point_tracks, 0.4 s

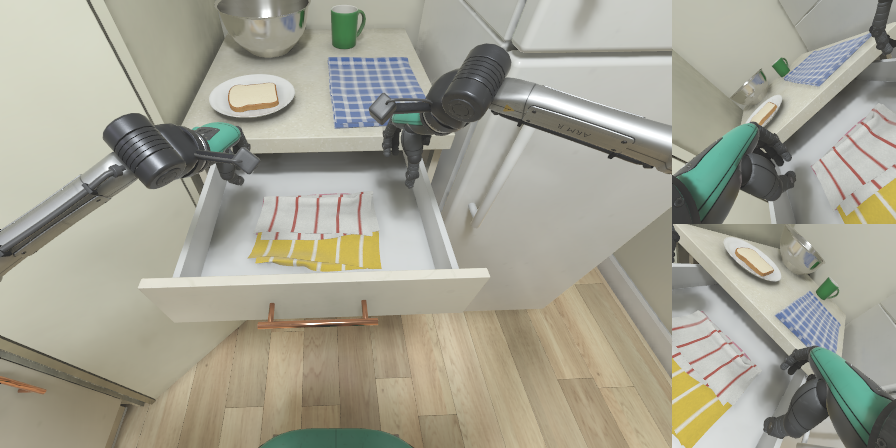R 116 -108 553, 0 63 77, -24 -75 62, 73, tips 15 3 124, 24 90 125, 6 91 125, -10 40 66, -21 39 60. L -171 -94 551, 3 40 92, -14 91 -39, 14, tips 15 -32 124, 21 -61 125, 4 -62 125, -12 -61 121, -28 -63 110. Base. Head 0 44. Camera 497, 0 -63 -78
0: (412.0, 101.1, 0.461)
1: (409.3, 180.5, 0.525)
2: (390.1, 148.2, 0.582)
3: (0.015, 0.003, 0.124)
4: (0.024, 0.090, 0.125)
5: (0.006, 0.091, 0.125)
6: (-0.010, 0.040, 0.066)
7: (-0.021, 0.039, 0.060)
10: (213.7, 124.8, 0.441)
11: (237.6, 179.1, 0.545)
12: (242.5, 163.1, 0.558)
13: (0.015, -0.032, 0.124)
14: (0.021, -0.061, 0.125)
15: (0.004, -0.062, 0.125)
16: (-0.012, -0.061, 0.121)
17: (-0.028, -0.063, 0.110)
base: (0.000, 0.000, 0.000)
head: (0.000, 0.768)

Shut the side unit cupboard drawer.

0: (428.2, 102.5, 0.442)
1: (423.2, 184.8, 0.506)
2: (402.4, 150.9, 0.563)
7: (-0.022, 0.039, 0.059)
10: (201.6, 157.9, 0.417)
11: (234.1, 190.4, 0.533)
12: (236.5, 174.4, 0.537)
13: (0.015, -0.038, 0.123)
14: (0.021, -0.057, 0.124)
15: (0.004, -0.061, 0.125)
base: (0.000, 0.000, 0.001)
head: (0.000, 0.770)
